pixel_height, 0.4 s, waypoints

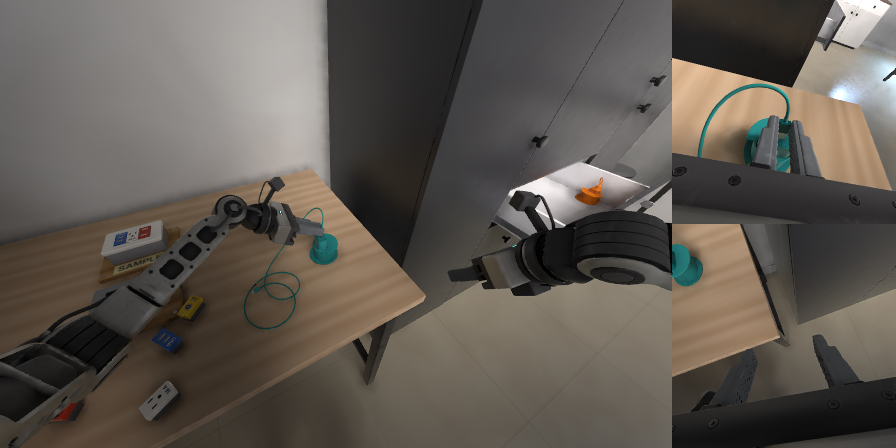R 252 356 267, -17 85 50, 94 0 33, 64. L -48 407 434, 82 49 29, 39 -10 -92, 13. Base. Head 6 42. Camera 625, 0 67 74, 100 0 0

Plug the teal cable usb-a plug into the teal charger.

R471269270 L315229215516502483487 B500500500 E500500
